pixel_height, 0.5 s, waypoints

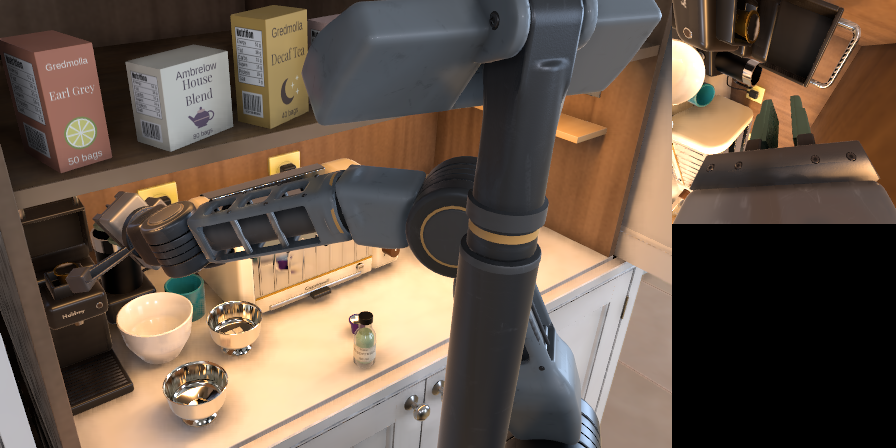R -312 429 781, -67 28 68, -50 -85 -14, 19. Camera 732, 0 48 88, 100 0 0

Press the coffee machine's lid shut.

R109221312548485459500
